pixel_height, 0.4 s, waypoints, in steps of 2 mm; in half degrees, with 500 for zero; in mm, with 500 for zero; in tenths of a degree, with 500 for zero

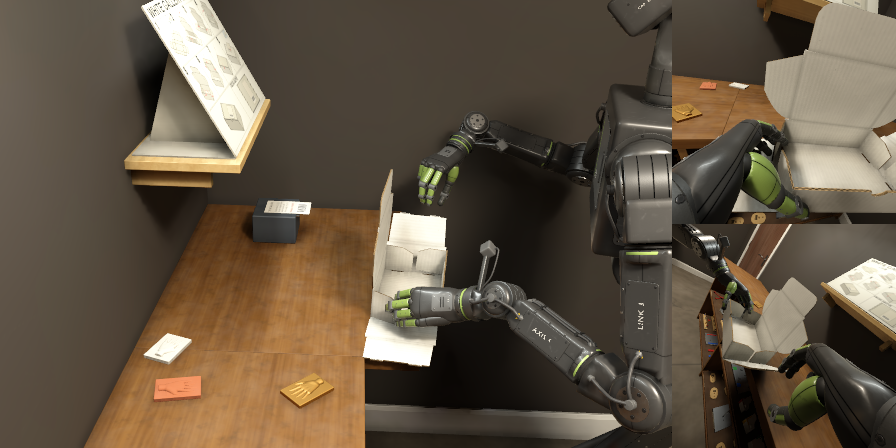R 258 661 1595, -24 94 -23, -65 -33 -68, 47, tips 15 16 124, 24 79 125, 6 78 126, -10 41 66, -22 39 59. L 185 748 1240, -16 65 74, 99 13 9, 90, tips 15 11 123, 23 -86 126, 2 -102 125, -12 -85 121, -27 -87 109. Base. Camera 1593, 1 42 91, 100 -3 0

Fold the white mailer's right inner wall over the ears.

R432222440490498509501t500500500i500500500m500500500r500500500l500500500 L417306421500500498485t500498501i498498500m502510501r500500500l500500500 B500500500
